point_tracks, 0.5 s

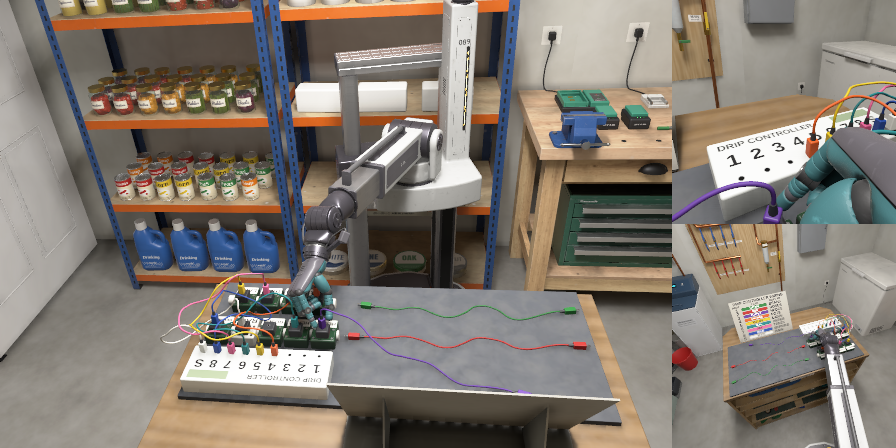R -34 211 1241, 39 92 0, -80 33 -51, 10, tips 15 27 122, 15 68 123, 6 36 86, -9 31 78, -18 32 69. Base. Camera 925, -7 -84 -54
0: (298.7, 268.1, 1.241)
1: (324.9, 315.2, 1.249)
2: (314.2, 320.8, 1.234)
3: (0.015, 0.027, 0.122)
4: (0.015, 0.068, 0.123)
5: (0.006, 0.036, 0.086)
6: (-0.009, 0.031, 0.078)
7: (-0.018, 0.032, 0.069)
base: (0.000, 0.000, 0.000)

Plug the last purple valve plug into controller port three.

0: (297.0, 256.2, 1.230)
1: (321.9, 304.5, 1.236)
2: (314.0, 308.4, 1.225)
3: (0.015, 0.032, 0.121)
4: (0.016, 0.064, 0.122)
7: (-0.018, 0.033, 0.071)
